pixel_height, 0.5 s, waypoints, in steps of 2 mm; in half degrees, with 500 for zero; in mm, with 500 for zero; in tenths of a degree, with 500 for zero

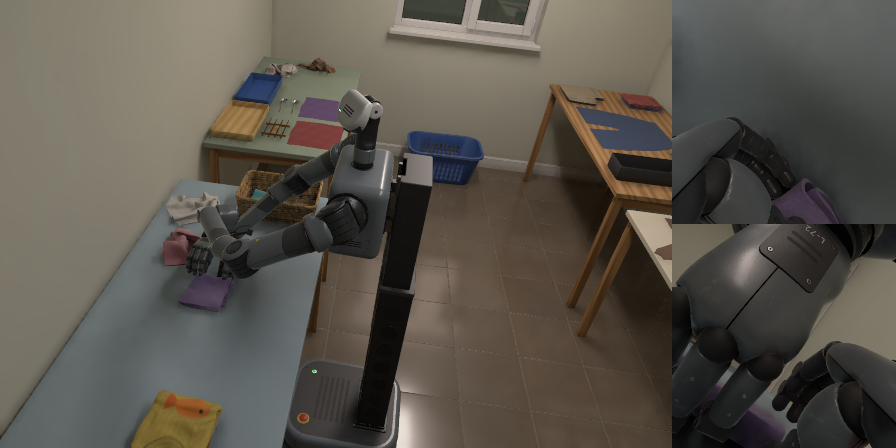R -362 1260 1461, -12 66 -74, -14 -75 -65, 28, tips 17 25 124, 26 69 124, 6 69 125, -15 69 121. L -271 1260 1446, -11 67 -74, -8 -75 -66, 27, tips 17 -25 124, 25 -68 125, 6 -69 125, -15 -69 121. Base. Camera 2098, 5 57 82, 100 -9 0

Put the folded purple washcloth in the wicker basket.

R202260432509500498501t500500500i501500500m500500500r500500500 L228264433510500499499t500500500i500500500m500500500r500500500 B500500500
